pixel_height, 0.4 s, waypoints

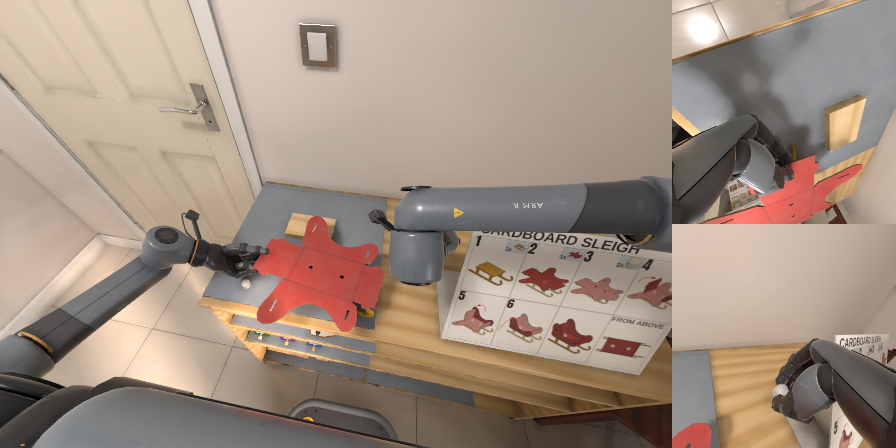R 186 467 332, -3 94 35, 85 -16 51, 13, tips 16 32 124, 25 62 124, 6 62 124, -14 43 56. L -183 558 368, 99 -3 16, -4 -100 1, 0, tips 16 -39 122, 24 -51 124, 6 -52 124, -13 -42 57. Base. Head 10 50. Camera 649, 0 77 64, 100 0 0

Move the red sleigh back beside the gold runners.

R419243182499499500487t502515495i500493498m500491497r500500500 L265255080500498505500t506465480i498521489m500516490r500501501 B500500500 E500499
